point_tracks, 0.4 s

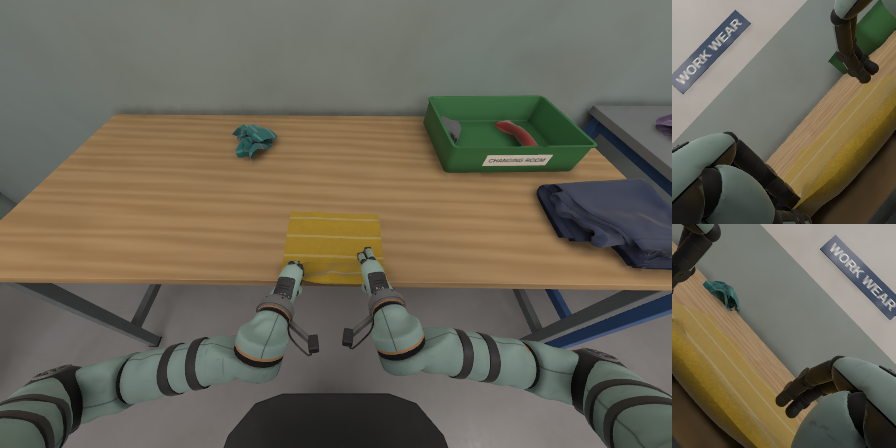R 63 107 573, -7 10 99, -11 -99 9, 48, tips 13 9 105, 18 70 105, 4 69 105. L -80 115 571, 7 10 99, -12 99 -9, 2, tips 12 -27 105, 14 -42 105, 4 -42 107. Base. Head 0 43. Camera 542, 0 -62 -78
0: (375.0, 275.7, 0.454)
1: (364.7, 285.3, 0.570)
2: (361.0, 255.2, 0.577)
3: (0.013, 0.009, 0.105)
4: (0.018, 0.070, 0.105)
5: (0.004, 0.069, 0.105)
10: (285.4, 281.3, 0.452)
11: (299.0, 279.2, 0.570)
12: (300.3, 269.3, 0.572)
13: (0.012, -0.027, 0.105)
14: (0.014, -0.042, 0.105)
15: (0.004, -0.042, 0.107)
base: (0.000, 0.000, 0.000)
head: (-0.001, 0.752)

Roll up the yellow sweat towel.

0: (375.1, 269.4, 0.452)
1: (364.7, 280.4, 0.568)
2: (361.0, 250.0, 0.575)
10: (285.4, 281.3, 0.452)
11: (299.0, 278.8, 0.570)
12: (300.3, 269.8, 0.572)
13: (0.014, -0.047, 0.098)
14: (0.016, -0.031, 0.101)
15: (0.004, -0.034, 0.102)
